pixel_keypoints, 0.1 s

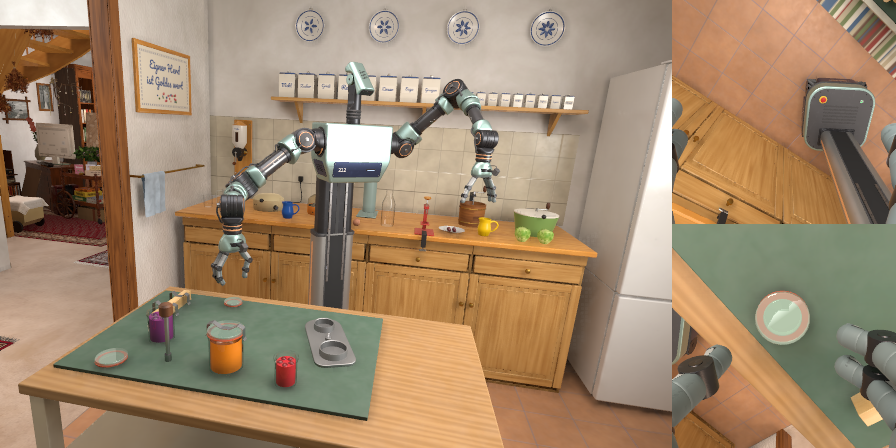R -333 170 1323, -5 97 24, -71 13 -69, 69, tips 0 -44 145, 12 42 146, -12 42 146. L 566 -100 1635, -5 97 24, -92 5 -40, 126, tips 0 75 145, 12 -74 147, -12 -74 147. Base. Camera 604, 5 -97 -24

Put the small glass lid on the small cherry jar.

R396537506410583509383595503t500500500i500500500m500500500 L644416500 B500500500
